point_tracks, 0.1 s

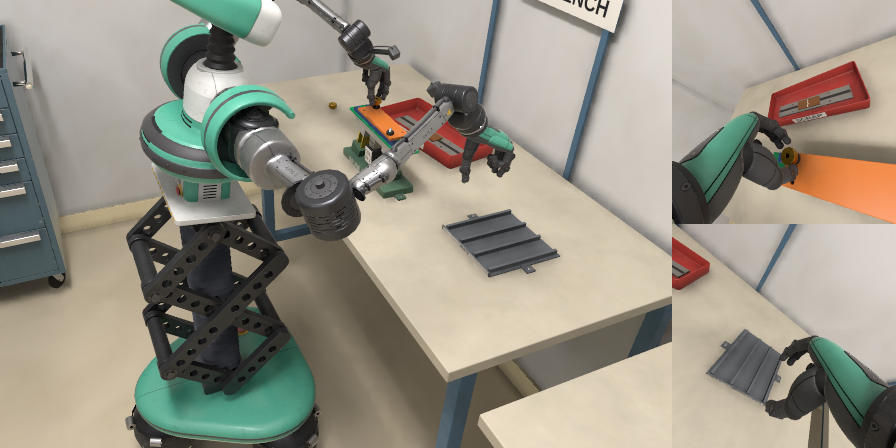R 310 -108 1323, -2 81 58, 91 -22 34, 65, tips 15 6 125, 24 86 126, 6 87 125, -10 40 66, -21 39 59. L 110 -342 1690, -1 82 58, -53 49 -69, 33, tips 15 -23 125, 23 -71 126, 7 -71 125, -10 -40 66, -22 -39 59. Base. Camera 1750, 2 -81 -58
0: (490.6, 120.6, 1.253)
1: (464.5, 176.0, 1.308)
2: (498.0, 168.1, 1.337)
3: (0.015, 0.006, 0.125)
4: (0.024, 0.086, 0.126)
5: (0.006, 0.087, 0.125)
6: (-0.010, 0.040, 0.066)
7: (-0.021, 0.039, 0.059)
10: (378.0, 53.8, 1.620)
11: (370.9, 100.3, 1.671)
12: (380.4, 93.5, 1.708)
13: (0.015, -0.023, 0.125)
14: (0.023, -0.071, 0.126)
15: (0.007, -0.071, 0.125)
16: (-0.010, -0.040, 0.066)
17: (-0.022, -0.039, 0.059)
base: (0.000, 0.000, 0.000)

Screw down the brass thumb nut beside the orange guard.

0: (490.5, 120.7, 1.253)
1: (464.3, 176.1, 1.308)
2: (498.0, 168.1, 1.337)
3: (0.016, 0.006, 0.125)
7: (-0.021, 0.039, 0.058)
10: (378.3, 54.2, 1.619)
11: (375.3, 101.3, 1.668)
12: (375.8, 93.2, 1.711)
13: (0.015, -0.022, 0.125)
17: (-0.021, -0.039, 0.059)
